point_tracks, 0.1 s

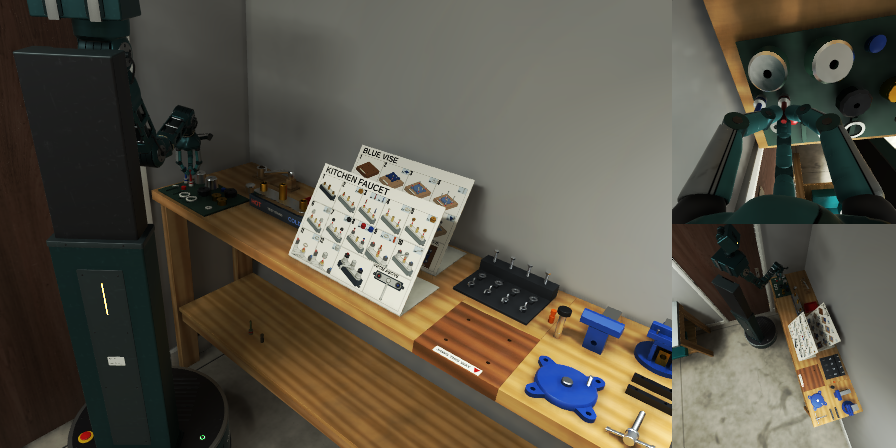R -559 -205 1928, -5 89 46, 17 46 -87, 5, tips 0 -11 153, 9 5 154, -9 5 154. Base. Camera 791, 5 -89 -45
0: (186.8, 139.4, 1.873)
1: (189.6, 168.3, 1.939)
2: (189.1, 170.7, 1.917)
3: (0.000, -0.011, 0.153)
4: (0.009, 0.005, 0.154)
5: (-0.009, 0.005, 0.154)
base: (0.000, 0.000, 0.000)

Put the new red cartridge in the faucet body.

0: (186.9, 139.5, 1.874)
1: (189.6, 168.7, 1.937)
2: (189.1, 170.6, 1.920)
3: (0.000, 0.000, 0.146)
4: (-0.006, -0.004, 0.143)
5: (0.007, -0.004, 0.143)
